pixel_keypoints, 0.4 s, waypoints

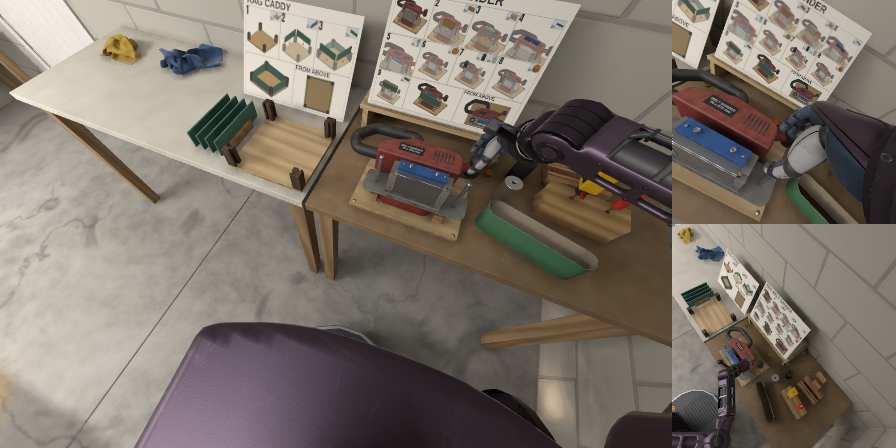R 291 -134 531, -25 38 89, 41 -79 46, 50, tips 13 11 105, 18 72 106, 4 75 105, -10 77 102, -23 78 90. Base. Head 19 61. Camera 626, 0 -48 -88

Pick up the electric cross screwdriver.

R731362482655425489668390490t500492500i500505500m500501501r500499500l500500500 B500500500
